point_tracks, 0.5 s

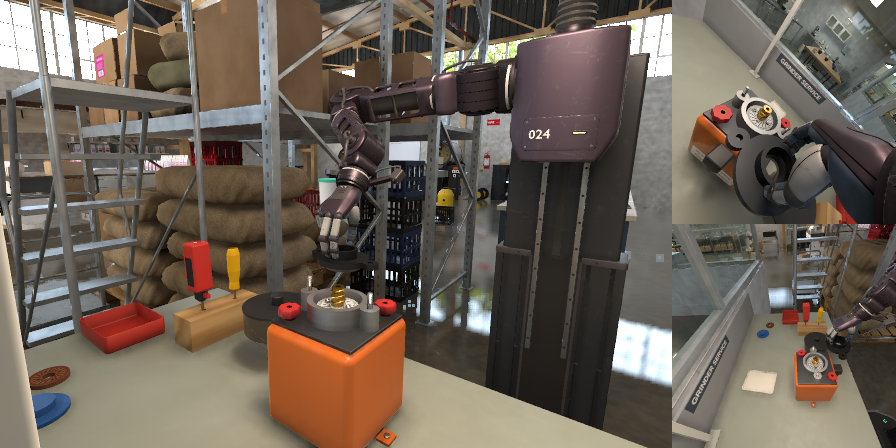R 11 46 659, 0 98 19, -58 15 -80, 42, tips 13 13 105, 20 69 105, 5 67 105, -8 36 47, -18 35 43. Base. Camera 409, 0 -98 -18
0: (340.9, 182.3, 0.636)
1: (350.3, 245.0, 0.684)
2: (330.8, 252.2, 0.634)
3: (0.013, 0.013, 0.105)
4: (0.020, 0.069, 0.105)
5: (0.005, 0.067, 0.105)
6: (-0.008, 0.036, 0.047)
7: (-0.018, 0.035, 0.043)
base: (0.000, 0.000, 0.000)

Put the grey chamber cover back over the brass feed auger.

0: (335.7, 174.5, 0.542)
1: (344.8, 249.0, 0.583)
2: (326.3, 255.4, 0.545)
3: (0.017, 0.055, 0.087)
4: (0.017, 0.044, 0.099)
5: (0.005, 0.045, 0.097)
